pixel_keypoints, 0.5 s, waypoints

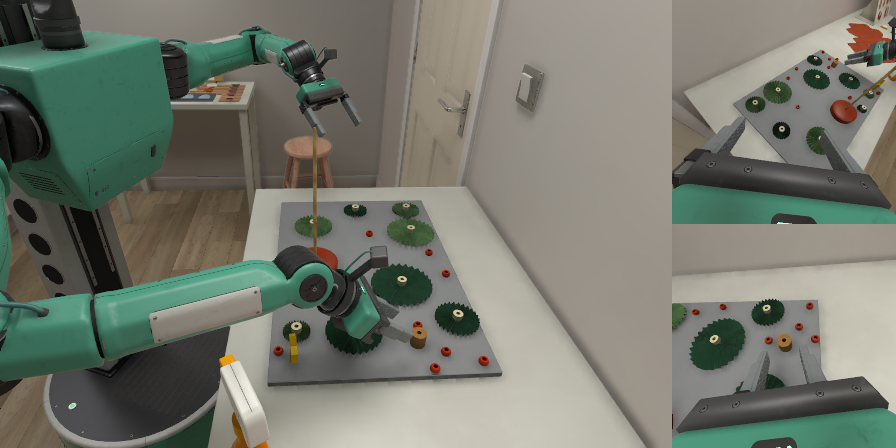R 101 164 702, 71 44 54, 29 53 -80, 44. L 8 -245 1057, 50 86 -12, -75 35 -56, 110. Base. Camera 591, 2 -84 -55

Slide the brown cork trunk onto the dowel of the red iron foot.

R510610502554629497568665506 L480296498484364500521346496 B500500500
